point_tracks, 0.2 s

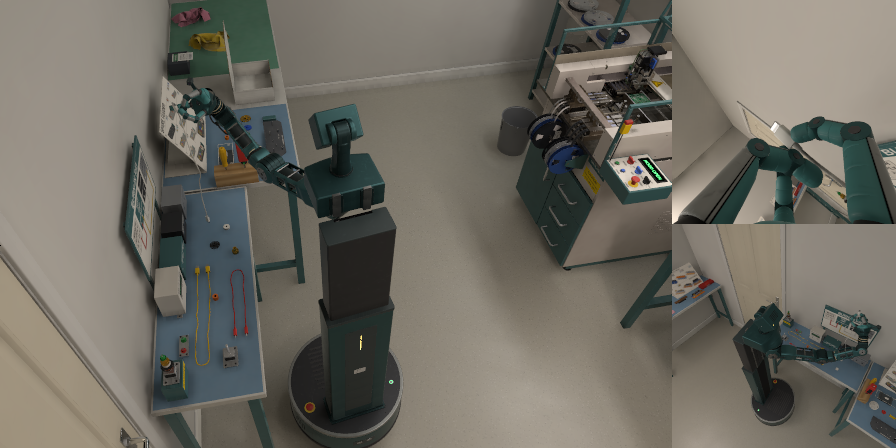R -523 -382 1785, -59 29 -75, -23 83 50, 27, tips 0 30 106, 15 9 136, -15 9 136. Base. Camera 2606, -1 -66 -75
0: (202.9, 101.3, 1.875)
1: (175.3, 99.2, 1.773)
2: (174.1, 112.6, 1.796)
3: (0.000, 0.030, 0.106)
4: (0.015, 0.009, 0.136)
5: (-0.015, 0.009, 0.136)
base: (0.000, 0.000, 0.000)

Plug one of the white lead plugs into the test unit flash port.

0: (202.9, 101.0, 1.876)
1: (175.2, 99.5, 1.775)
2: (174.1, 111.9, 1.796)
3: (0.000, 0.029, 0.107)
4: (-0.014, -0.008, 0.106)
5: (0.013, -0.007, 0.106)
